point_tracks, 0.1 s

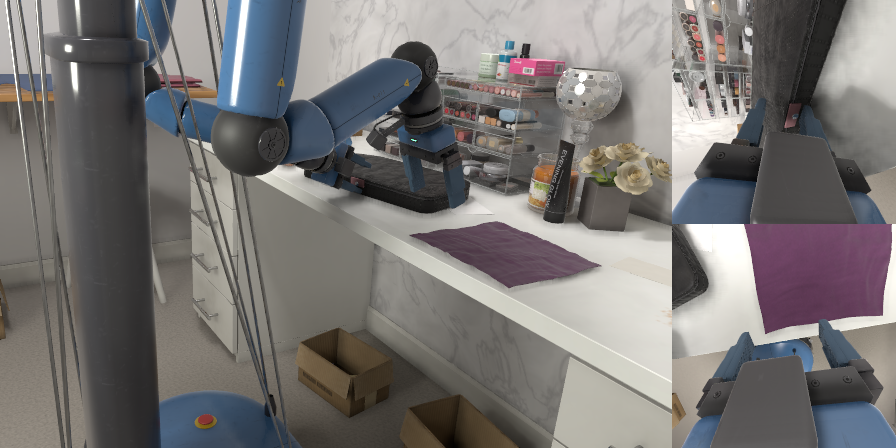R 174 -58 1042, 24 84 48, 53 31 -79, 94. L 52 -107 1348, 61 23 76, -35 94 0, 50. Base. Camera 1126, 6 -94 -32
0: (423.5, 126.2, 0.984)
1: (414.5, 181.4, 1.088)
2: (457.7, 198.6, 0.997)
10: (324.9, 159.0, 1.257)
11: (352.6, 190.0, 1.348)
12: (363.6, 161.0, 1.348)
base: (0.000, 0.000, 0.000)

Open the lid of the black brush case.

10: (325.7, 159.1, 1.258)
11: (353.4, 190.0, 1.349)
12: (364.3, 161.0, 1.349)
